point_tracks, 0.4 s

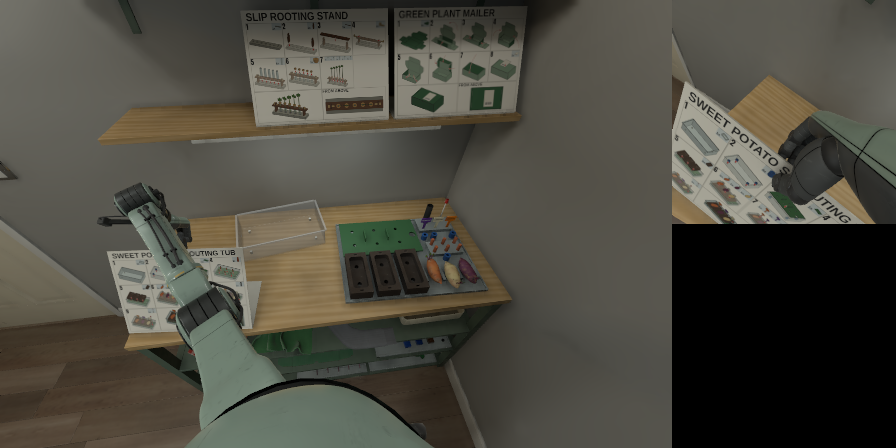R -509 95 816, -4 89 46, -13 -46 88, 12, tips 19 39 148, 29 70 149, 6 69 149, -14 50 69. Base. Camera 898, 0 -70 -71
0: (164.3, 219.0, 0.761)
1: (172.3, 255.8, 0.802)
2: (176.4, 250.2, 0.830)
3: (0.019, 0.039, 0.148)
4: (0.029, 0.070, 0.149)
5: (0.006, 0.069, 0.149)
6: (-0.014, 0.050, 0.069)
base: (0.000, 0.000, 0.000)

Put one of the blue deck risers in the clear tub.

0: (163.6, 214.9, 0.758)
1: (171.0, 252.8, 0.795)
2: (176.4, 245.8, 0.830)
3: (0.020, 0.036, 0.148)
4: (0.030, 0.076, 0.149)
5: (0.008, 0.076, 0.150)
6: (-0.014, 0.049, 0.078)
